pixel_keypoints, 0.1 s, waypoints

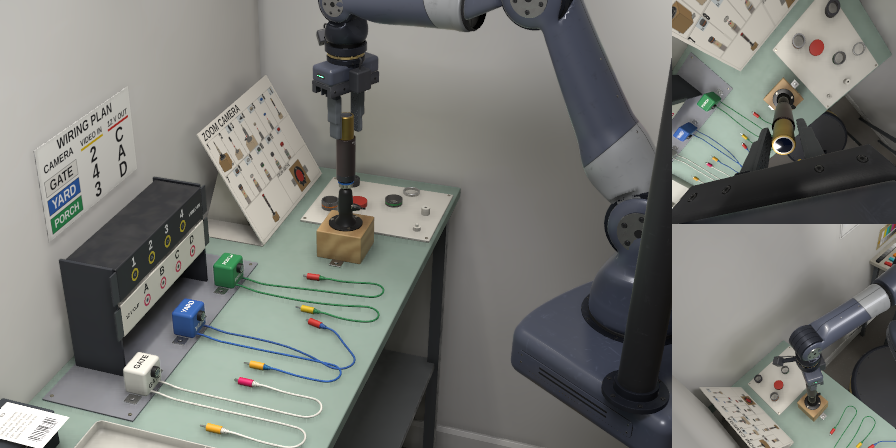R 18 -165 1681, 1 88 48, 74 -33 59, 38. Camera 912, 0 -87 -49

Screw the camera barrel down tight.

R509254500501360502518349498
